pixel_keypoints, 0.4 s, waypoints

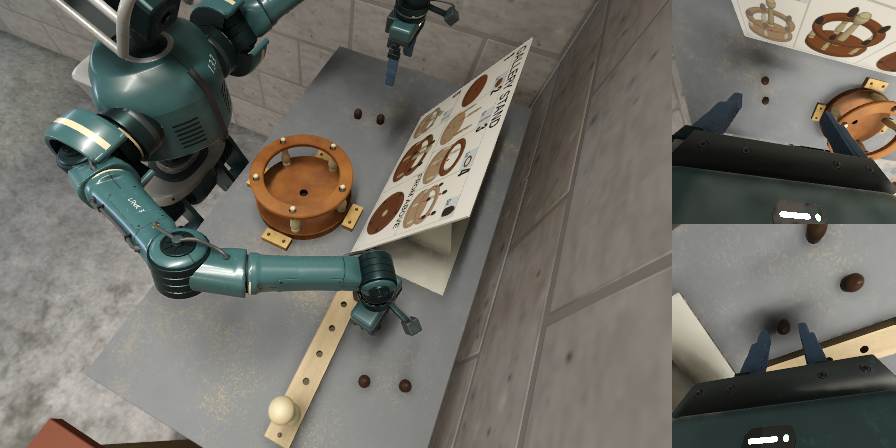R 87 201 764, 11 58 81, -58 70 -42, 40. L 152 -379 873, -3 49 87, -44 78 -45, 110. Base. Camera 820, 2 -49 -87

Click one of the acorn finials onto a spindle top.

R538615555547632547533664549 L572188500
